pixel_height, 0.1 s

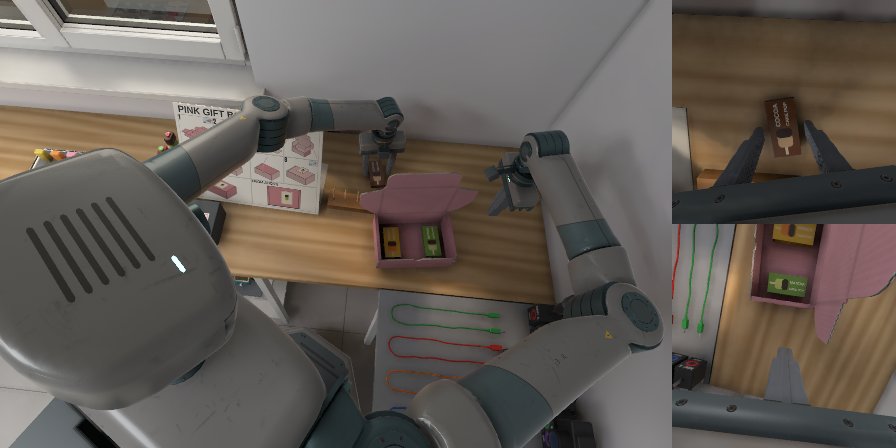R 408 870 451, -1 100 0, -2 0 100, 0. L 131 1027 677, 0 100 -1, 100 1 8, 64. Base. Camera 1056, 0 90 43, 100 0 0

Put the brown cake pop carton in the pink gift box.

R493210186500500500502 L375172015501500499497 B500500500
